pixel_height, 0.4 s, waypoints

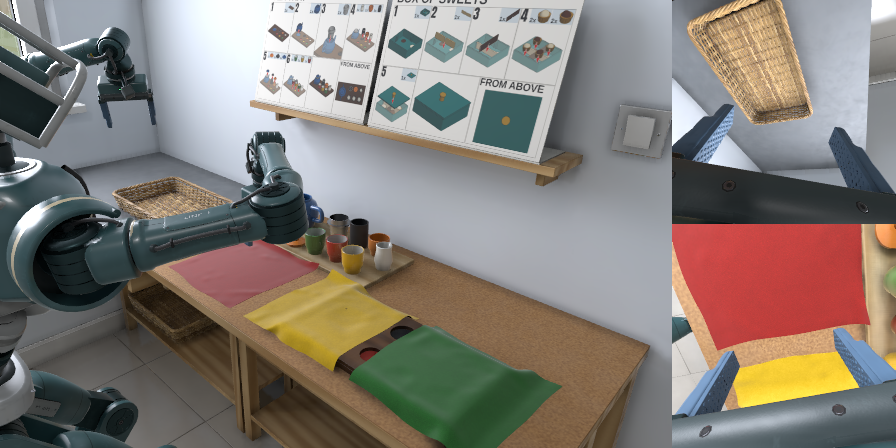R -152 500 1096, -6 100 7, 70 -1 71, 96. L -526 301 1353, -7 93 37, -97 2 -25, 97. Base. Camera 631, 0 40 92, 100 -1 0

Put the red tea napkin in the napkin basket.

R267237119500500501488 L153149262486483493487 B500500500
